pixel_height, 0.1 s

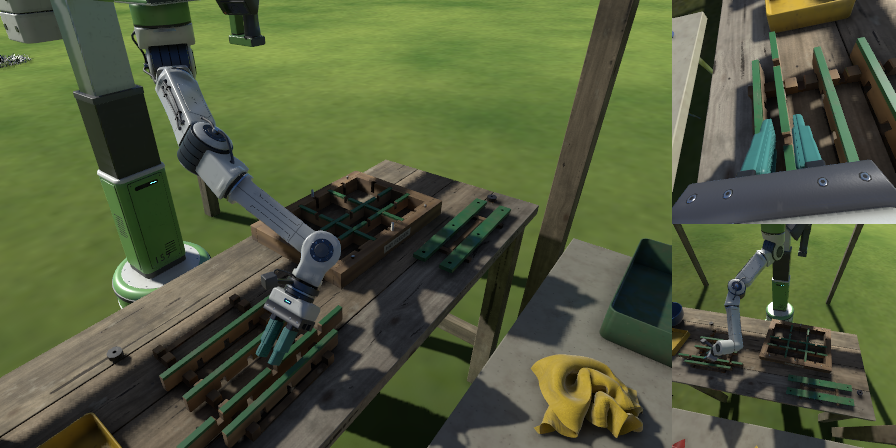R -144 667 596, -45 69 -56, -78 0 63, 24. Base. Camera 748, -1 53 85, 100 2 0

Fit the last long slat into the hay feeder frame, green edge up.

R269355077500500500500 B500500500
